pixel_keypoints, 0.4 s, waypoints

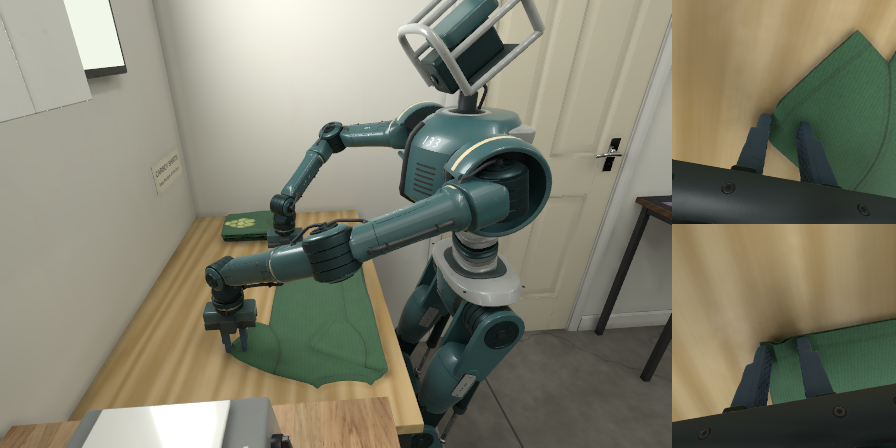R -159 130 1203, 2 90 44, 100 -5 6, 27. L -239 292 875, 1 89 45, 100 -5 9, 27. Base. Camera 1458, -2 -90 -44

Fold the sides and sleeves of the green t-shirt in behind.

R450510502447559503458557502 L396623502411680502394683502 B500500500
